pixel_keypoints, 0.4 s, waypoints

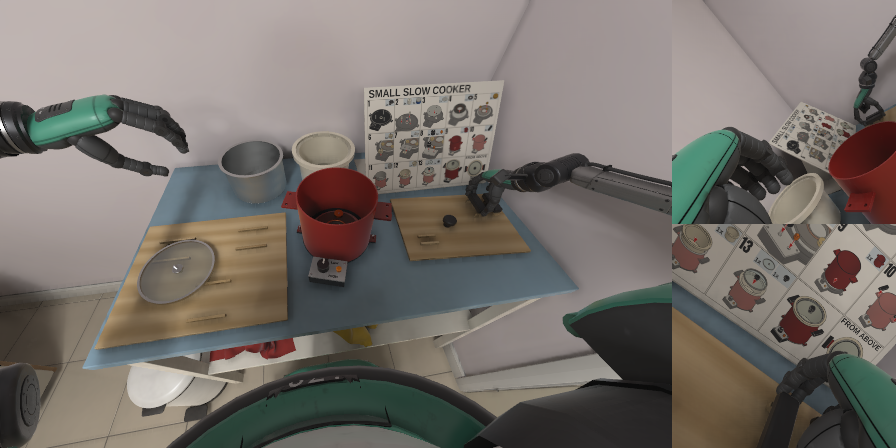R 417 -66 658, -1 62 79, -9 -78 62, 66, tips 15 6 125, 24 87 125, 6 87 125, -10 40 58, -22 40 53. L -271 -108 365, 50 28 82, -72 66 22, 40, tips 15 -19 124, 20 -74 125, 4 -74 125, -12 -75 122, -27 -77 109. Base. Head -9 48. Camera 514, 1 -62 -79

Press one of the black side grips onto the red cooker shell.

R685371380662447401648420395t502532496i499483499m500482497r500501498l500501499 L222321499323420501345377498t500501500i500501500r500500500l500500500 B500500500
